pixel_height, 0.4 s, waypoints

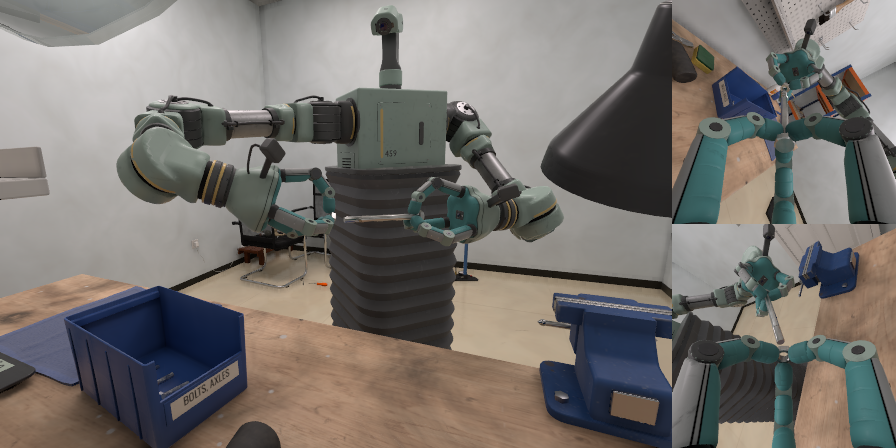R -9 93 492, 90 36 24, -27 90 -34, 12, tips 0 -14 132, 12 7 132, -12 7 132. L 111 100 525, -97 -3 -25, 3 -100 1, 4, tips 0 11 132, 9 -5 132, -8 -5 132. Camera 354, -1 20 98, 100 3 0

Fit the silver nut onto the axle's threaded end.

R334218261500500500488t500507496i491493493m509494493 L408216255500500500502t500484486i480512480m519514481
